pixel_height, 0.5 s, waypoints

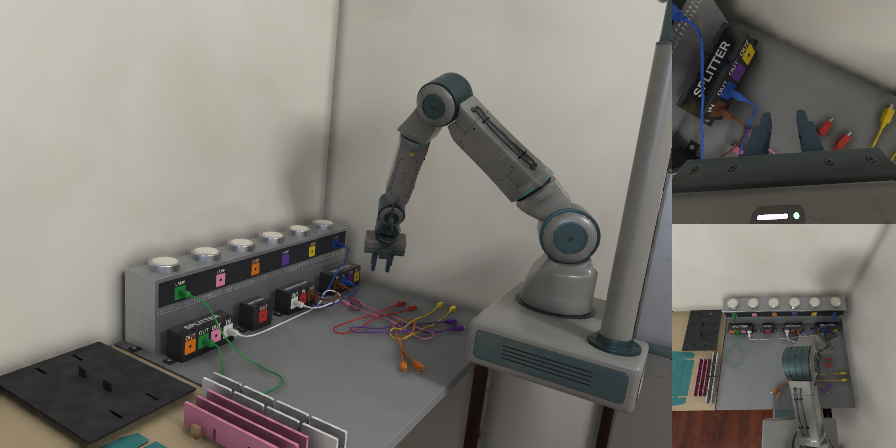R 165 464 1548, -1 86 50, 100 2 -2, 30. Camera 573, 2 22 98, 100 -8 0

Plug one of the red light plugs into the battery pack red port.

R394278082499570500500
